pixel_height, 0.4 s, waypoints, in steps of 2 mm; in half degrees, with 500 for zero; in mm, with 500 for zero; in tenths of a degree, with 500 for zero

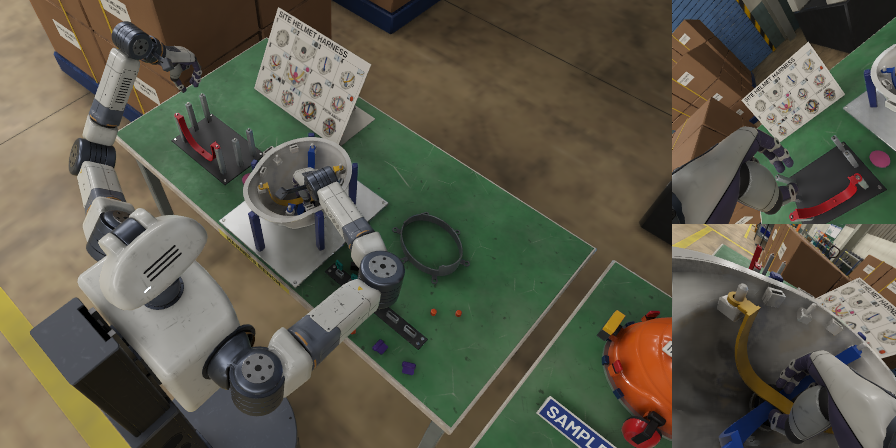R -96 1274 960, -5 100 2, -34 -4 94, 29, tips 16 25 124, 23 69 125, 6 70 125, -10 41 62, -21 39 56. L -406 1039 1172, -1 100 0, -68 0 -73, 20, tips 15 -29 125, 24 -64 126, 7 -64 125, -10 -40 66, -21 -39 59. Base. Camera 2113, 0 83 56, 100 0 0

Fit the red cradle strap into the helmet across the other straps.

R306180469500500499503t500498500i500501500m500501500r500500502l500500502 L188083537500500500500t500500500m500500500l501500500 B500500500
